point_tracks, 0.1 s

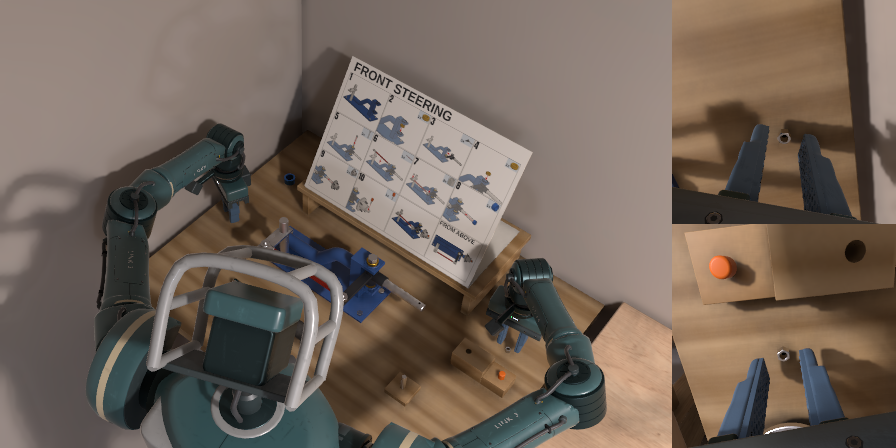R 338 227 1794, -3 65 76, -84 -42 33, 26. L -227 -27 2004, -3 65 76, -44 -69 58, 26. Base. Camera 1533, 2 -65 -76
0: (520.8, 304.2, 1.703)
1: (520.4, 345.8, 1.786)
2: (498.8, 334.7, 1.801)
10: (226.7, 172.0, 1.913)
11: (226.2, 203.4, 2.017)
12: (234.1, 217.8, 1.990)
base: (0.000, 0.000, 0.000)

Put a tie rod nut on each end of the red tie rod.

0: (520.2, 306.5, 1.707)
1: (520.6, 345.4, 1.795)
2: (497.2, 339.4, 1.802)
10: (229.1, 176.0, 1.925)
11: (227.7, 207.4, 2.029)
12: (237.1, 221.1, 2.003)
